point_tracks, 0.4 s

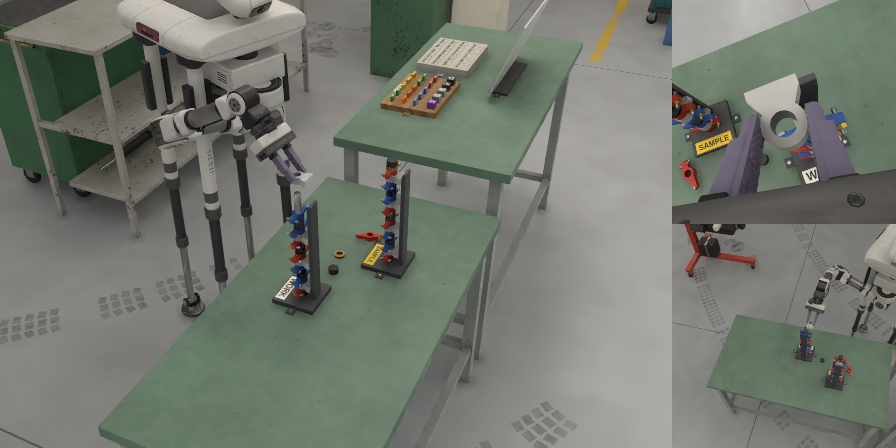R -101 -128 1862, 59 81 7, -58 48 -66, 33. Base. Camera 1354, -2 -82 -58
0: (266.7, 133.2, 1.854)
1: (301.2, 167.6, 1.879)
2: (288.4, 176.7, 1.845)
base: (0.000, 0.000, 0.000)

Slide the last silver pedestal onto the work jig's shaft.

0: (263.5, 140.7, 1.836)
1: (294.7, 178.0, 1.851)
2: (289.4, 181.8, 1.837)
